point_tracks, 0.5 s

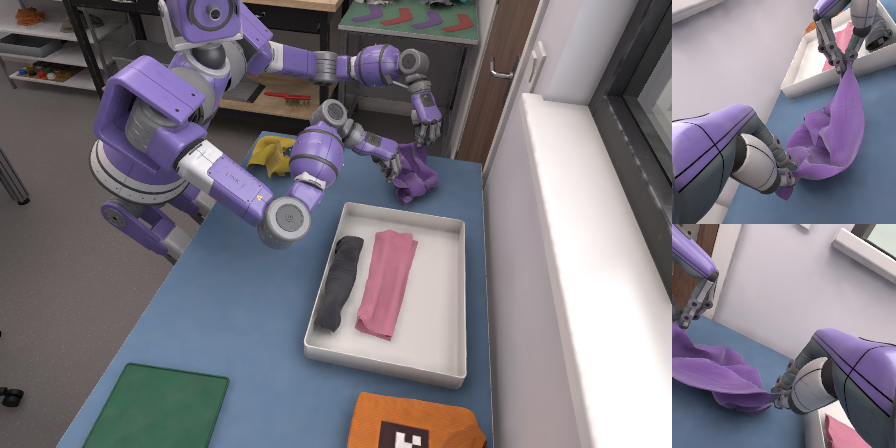R 139 -134 1106, 30 64 71, 92 0 -38, 0, tips 13 41 125, 22 49 125, 3 49 126, -13 47 121. L 244 -232 1227, 2 79 61, -36 -56 75, 0, tips 14 -38 125, 21 -48 125, 4 -47 125, -12 -47 122. Base. Camera 762, 3 -72 -69
0: (378.5, 134.7, 1.021)
1: (385.1, 171.5, 1.109)
2: (392.6, 171.1, 1.102)
3: (0.013, 0.041, 0.125)
4: (0.022, 0.049, 0.125)
5: (0.003, 0.049, 0.126)
6: (-0.013, 0.047, 0.121)
10: (424.5, 101.9, 1.154)
11: (418.3, 140.8, 1.235)
12: (421.8, 143.8, 1.220)
13: (0.014, -0.038, 0.125)
14: (0.021, -0.048, 0.125)
15: (0.004, -0.047, 0.125)
16: (-0.012, -0.047, 0.122)
base: (0.000, 0.000, 0.000)

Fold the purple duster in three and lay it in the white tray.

0: (378.6, 135.1, 1.006)
1: (385.5, 172.6, 1.094)
2: (393.2, 172.1, 1.086)
3: (0.020, 0.081, 0.102)
4: (0.018, 0.026, 0.113)
5: (0.006, 0.034, 0.118)
10: (420.2, 99.3, 1.146)
11: (414.8, 139.1, 1.224)
12: (419.2, 141.7, 1.210)
13: (0.021, -0.079, 0.103)
14: (0.018, -0.025, 0.113)
15: (0.005, -0.035, 0.119)
16: (-0.012, -0.048, 0.122)
